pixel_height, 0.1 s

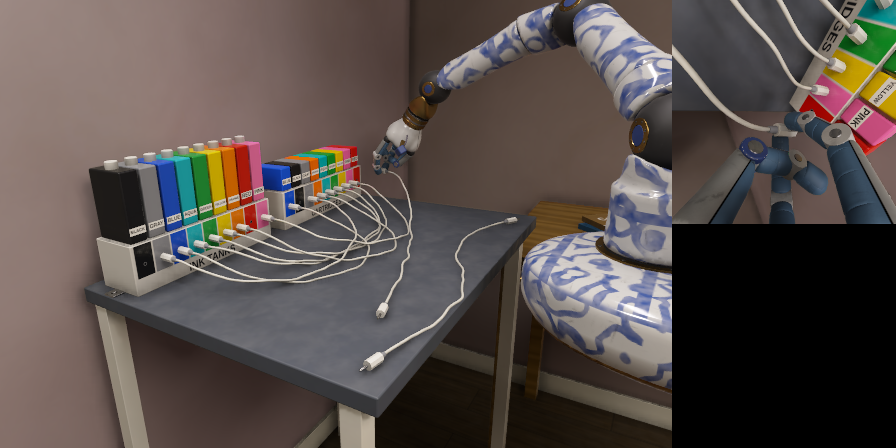R 114 264 1259, -44 81 38, -63 -58 52, 19, tips 0 28 100, 13 2 148, -12 2 148. Base. Camera 352, -1 31 95, 100 4 0

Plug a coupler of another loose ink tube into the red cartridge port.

R372174068499488500485t500500500i490498496m509499496 B500500500
